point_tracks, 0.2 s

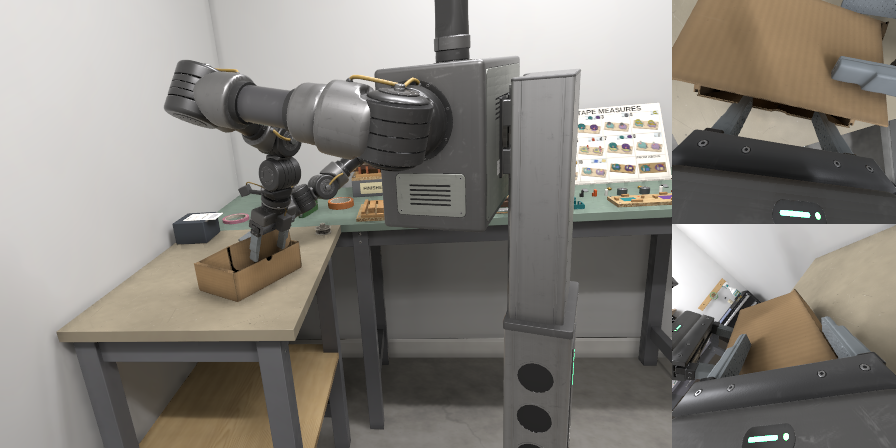R -222 26 1277, -57 48 -67, -59 33 74, 100. L -168 63 1181, -20 85 49, 60 -29 75, 84. Base. Camera 1365, -10 -95 -30
0: (280.8, 212.1, 1.357)
1: (262.7, 225.6, 1.233)
2: (241.9, 239.7, 1.321)
10: (273.8, 206.2, 1.122)
11: (281.5, 241.6, 1.219)
12: (252.0, 255.5, 1.142)
base: (0.000, 0.000, 0.000)

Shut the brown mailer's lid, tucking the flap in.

0: (281.3, 214.1, 1.356)
1: (264.9, 229.9, 1.232)
2: (241.5, 240.5, 1.319)
10: (279.4, 204.1, 1.104)
11: (281.4, 242.8, 1.186)
12: (263.2, 251.4, 1.138)
